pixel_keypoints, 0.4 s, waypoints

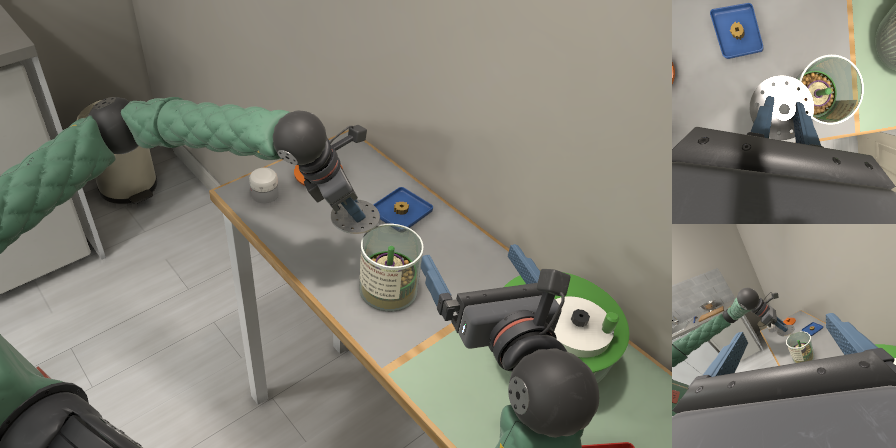R 174 47 834, -24 -60 76, 97 -10 22, 110. L 35 -28 1222, 45 54 71, 31 65 -69, 27. Base. Camera 1837, 0 -73 -68

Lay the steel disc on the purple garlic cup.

R677656500587563500681545500 L525448468556515473553504458 B500500500
